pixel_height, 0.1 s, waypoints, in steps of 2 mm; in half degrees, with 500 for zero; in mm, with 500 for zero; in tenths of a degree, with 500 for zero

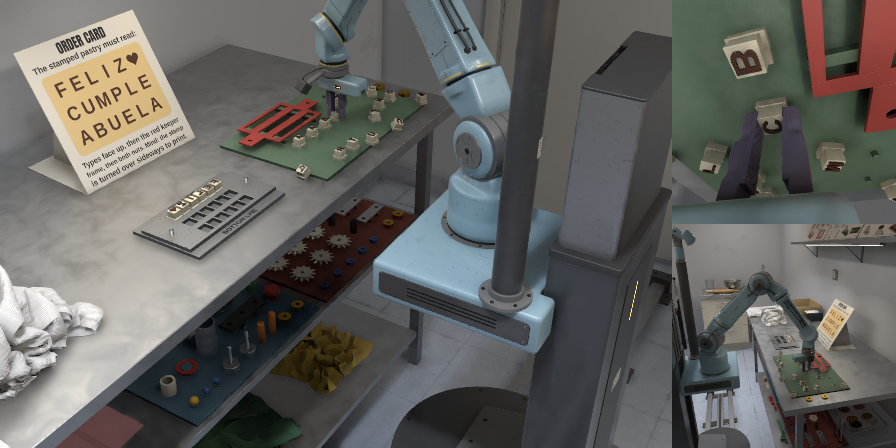R -17 858 1794, -1 100 0, -84 -1 54, 17. Base. Camera 1739, -1 55 84, 100 1 0

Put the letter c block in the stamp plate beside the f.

R332100451500500500493 B500500500
